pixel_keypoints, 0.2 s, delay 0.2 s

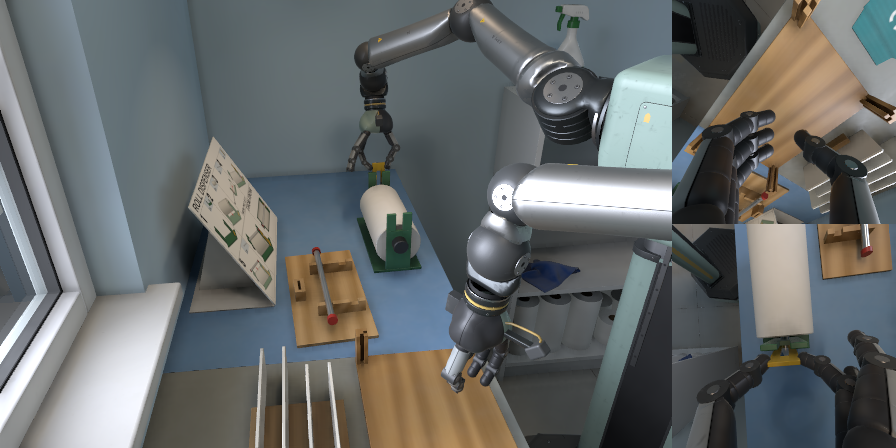R 117 -165 1442, 7 98 17, -99 9 -8, 30, tips 0 -24 145, 23 78 145, 0 23 146, -23 79 145. L 197 228 789, -4 83 55, -72 36 -59, 22, tips 0 21 145, 23 -19 146, 0 -19 147, -23 -19 147. Base. Camera 732, -3 -87 -48

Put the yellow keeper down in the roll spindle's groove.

R539347503548411501535412502t500510497i500500500m500484495r500500500 L643636500619736498637712502t500499500i500500500m500500500r500500500
